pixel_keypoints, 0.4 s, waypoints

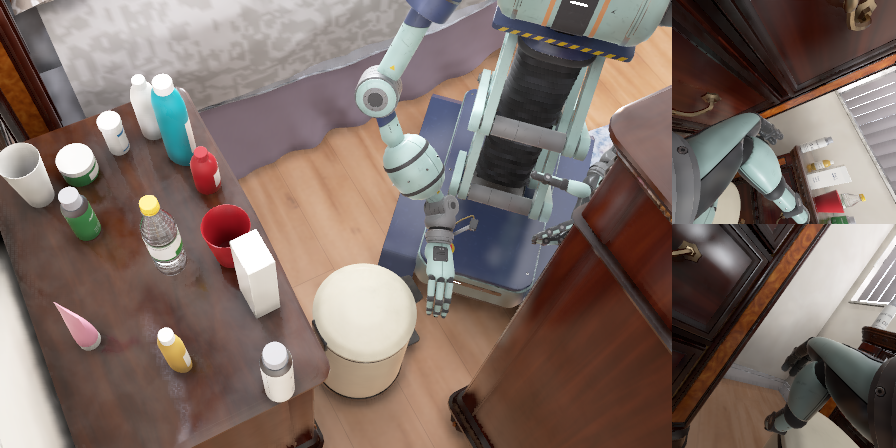R 242 182 1733, -7 90 43, -6 42 -90, 68, tips 15 5 124, 21 88 126, 4 88 125, -13 88 122. L 379 -34 1393, -99 -2 -10, -1 -97 22, 96, tips 15 12 123, 21 -106 124, 4 -106 125, -13 -107 122. Camera 2029, 2 -47 -88

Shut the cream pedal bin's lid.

R608547500600600502603631498t500500500i500499500m500499500r500500500 L762473500
